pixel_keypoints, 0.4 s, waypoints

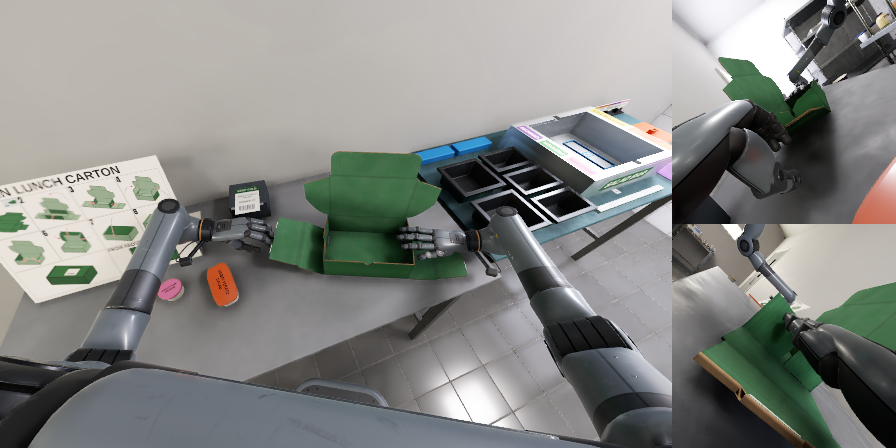R 255 91 750, -59 37 72, -81 -35 -48, 28, tips 58 103 74, 33 143 96, 6 153 101, -22 143 98. L -219 63 717, 57 45 69, -81 45 38, 36, tips 17 -22 123, 26 -74 125, 6 -75 124, -15 -75 121. Base. Head 8 52. Camera 1446, 0 -62 -79

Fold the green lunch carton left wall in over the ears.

R615527508585548506576543513t500501500i499491509m500499501r501496505 L397493462426528468441513459t500503500i500500500m500500500r500500500
